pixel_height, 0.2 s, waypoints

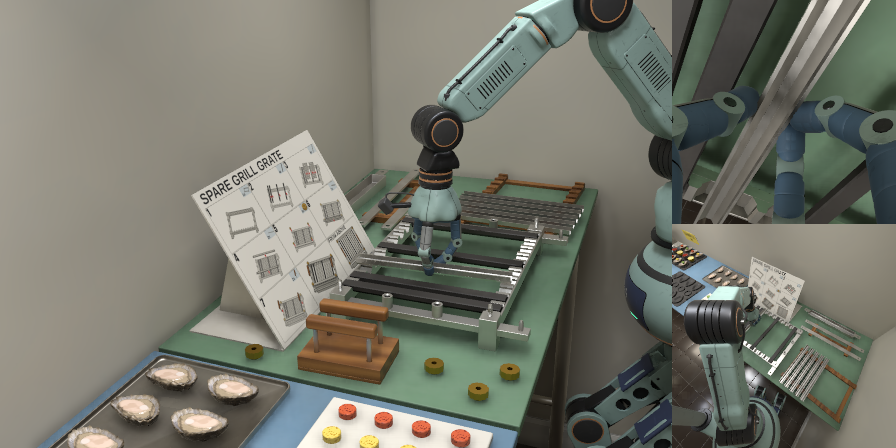R 155 586 1235, -2 100 -5, 42 5 91, 14, tips 0 -25 147, 9 8 143, -4 8 144. Base. Camera 664, -2 38 93, 100 4 0

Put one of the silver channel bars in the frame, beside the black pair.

R433261079500500500486t500515493i494494496m506486493 B500500500
